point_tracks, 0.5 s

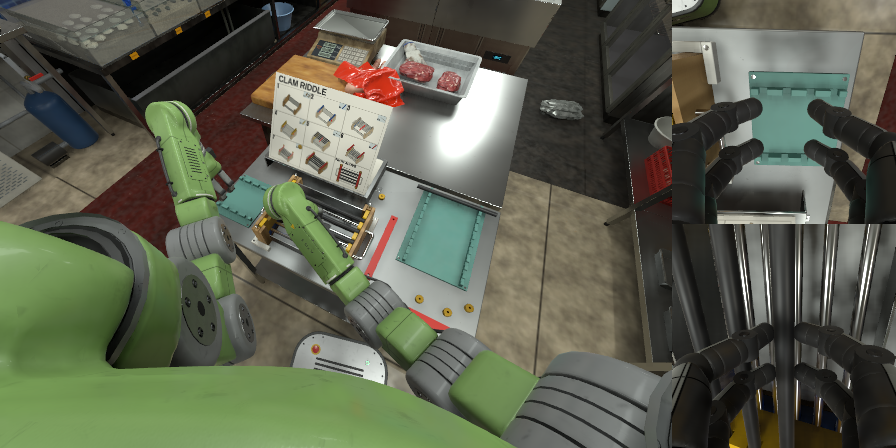R -78 0 799, 15 20 97, -43 90 -12, 13, tips 19 -14 147, 18 15 147, -18 15 147, -18 -14 147. L -367 -105 768, 0 50 87, -89 -39 23, 34, tips 18 25 147, 18 -25 147, -18 -24 146, -18 25 147. Base. Head 13 60. Camera 781, 0 -50 -87
0: (300.6, 214.2, 0.683)
1: (313.4, 218.4, 0.801)
2: (308.9, 227.6, 0.797)
3: (0.019, -0.014, 0.147)
4: (0.018, 0.015, 0.147)
5: (-0.018, 0.015, 0.147)
6: (-0.018, -0.014, 0.147)
10: (199.2, 162.1, 0.664)
11: (211.0, 186.4, 0.774)
12: (224.4, 192.6, 0.762)
13: (0.018, 0.025, 0.147)
14: (0.018, -0.025, 0.147)
15: (-0.018, -0.024, 0.146)
16: (-0.018, 0.025, 0.147)
base: (0.000, 0.000, 0.000)
head: (0.228, 1.045)

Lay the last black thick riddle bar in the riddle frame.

0: (300.5, 214.1, 0.683)
1: (313.8, 217.4, 0.802)
2: (308.4, 228.6, 0.797)
3: (0.019, -0.018, 0.147)
4: (0.018, 0.019, 0.147)
5: (-0.018, 0.019, 0.147)
6: (-0.018, -0.018, 0.147)
10: (199.3, 162.1, 0.664)
11: (211.0, 186.4, 0.774)
12: (224.5, 192.7, 0.762)
15: (-0.018, -0.025, 0.147)
head: (0.226, 1.042)
